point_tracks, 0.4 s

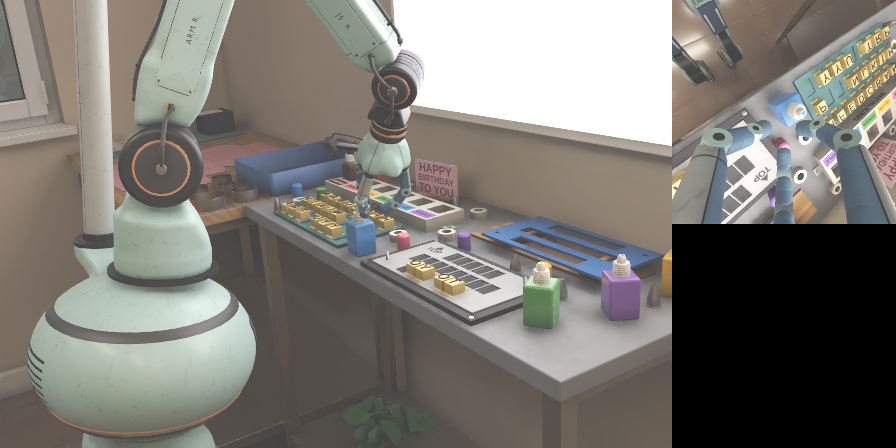R 65 -35 1263, -13 75 65, 52 -50 69, 32, tips 0 -24 147, 21 12 146, -21 12 146. Base. Camera 471, -9 -95 -31
0: (383.1, 147.8, 1.186)
1: (364.1, 210.2, 1.245)
2: (378.3, 196.1, 1.281)
3: (0.000, -0.024, 0.147)
4: (0.021, 0.012, 0.146)
5: (-0.021, 0.012, 0.146)
base: (0.000, 0.000, 0.000)

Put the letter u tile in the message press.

0: (352.3, 140.6, 1.270)
1: (335.9, 199.8, 1.328)
2: (350.2, 186.5, 1.365)
3: (0.000, -0.025, 0.147)
4: (0.021, 0.013, 0.146)
5: (-0.022, 0.012, 0.146)
